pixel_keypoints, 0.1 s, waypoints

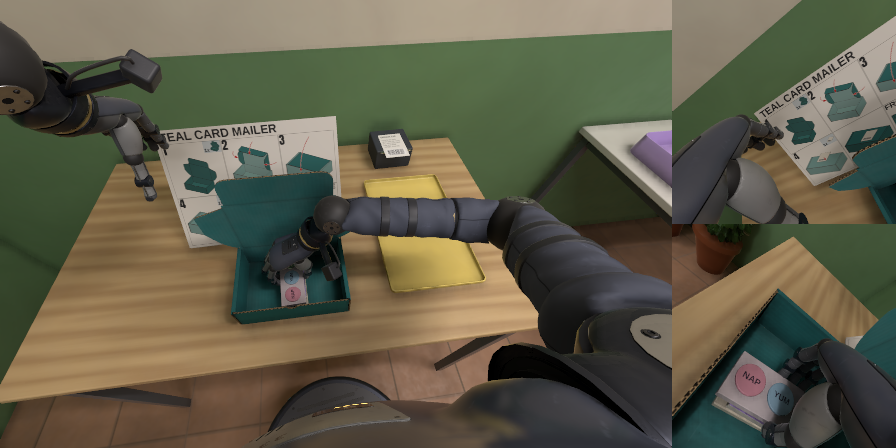R -105 125 639, 0 59 80, -99 13 -10, 50, tips 15 14 124, 21 79 125, 4 79 125, -12 80 122, -28 76 109. L -284 -91 424, 0 59 80, 25 78 -57, 96, tips 15 12 123, 21 -106 124, 4 -106 125, -13 -107 122, -28 -104 102. Base. Head -15 54. Camera 1413, 0 -59 -81

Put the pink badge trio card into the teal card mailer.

R447539498467574498441580499t500499500i500500500m500501500r500501500l500502500 L266299500 B500500499 E501498
